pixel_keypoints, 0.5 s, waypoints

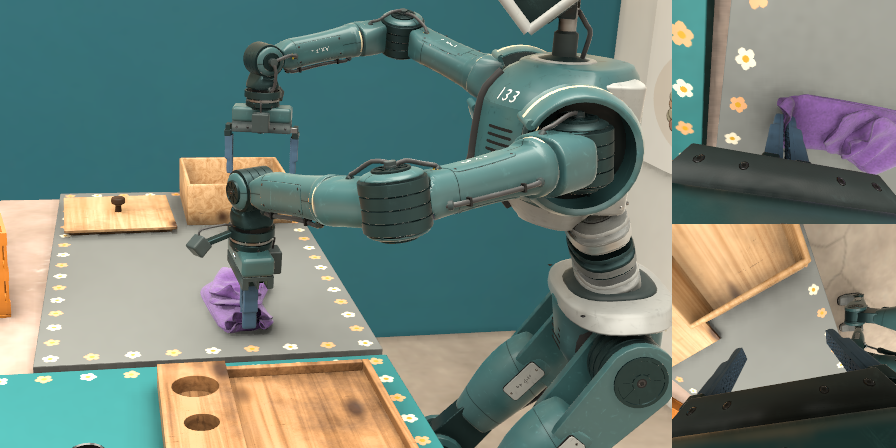R -145 -109 1937, -4 96 29, 100 5 -1, 110. L -133 143 1519, -6 93 36, -29 -36 89, 4. Base. Camera 1412, 4 -95 -30

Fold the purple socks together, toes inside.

R426323500 L404452531403558527404565530 B500500500
